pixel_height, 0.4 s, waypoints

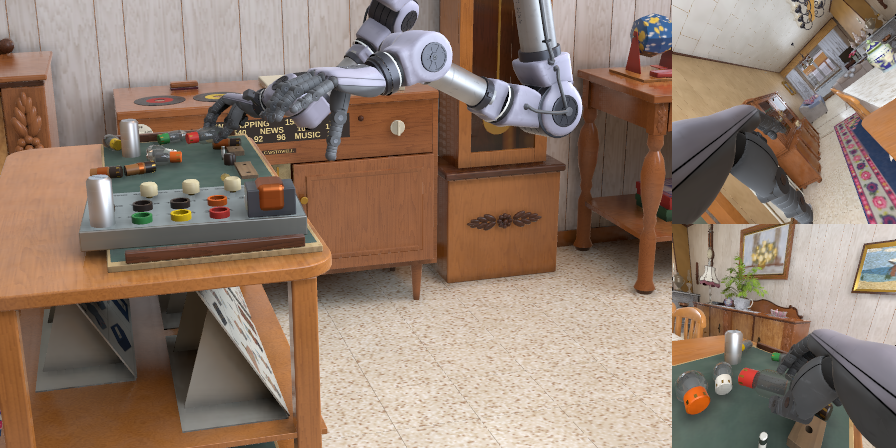R -294 506 2273, -64 77 4, -44 -41 80, 31, tips 15 24 124, 22 69 125, 5 70 125, -12 42 56, -28 39 51. L -58 323 1430, -50 80 -32, 73 59 34, 96, tips 15 12 123, 26 -105 124, 5 -106 125, -16 -106 122, -40 -102 103. Base. Camera 573, -1 31 95, 100 2 0

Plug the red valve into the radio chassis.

R213123099511493483486t503529491i499485496m500485494r500500500l500500500 L300132251 B500500500
